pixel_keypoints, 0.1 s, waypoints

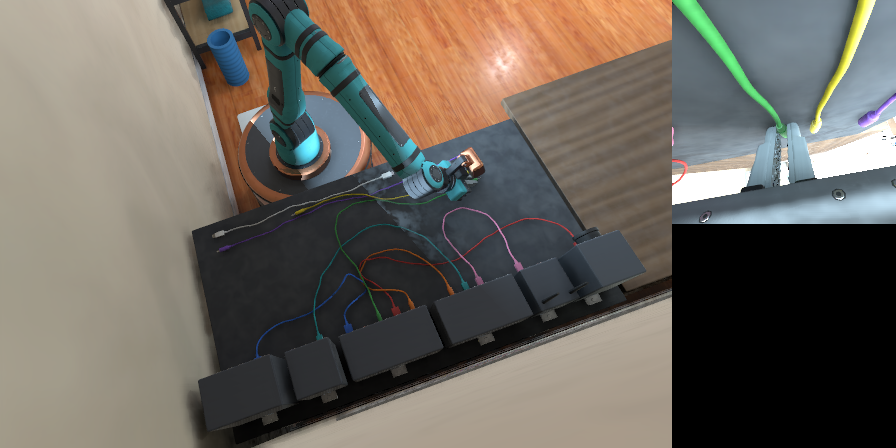R 401 -128 1224, 77 -6 63, -39 -84 39, 9. Camera 1133, -11 -38 -92

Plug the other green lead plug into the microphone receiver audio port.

R615428463641433467637425464
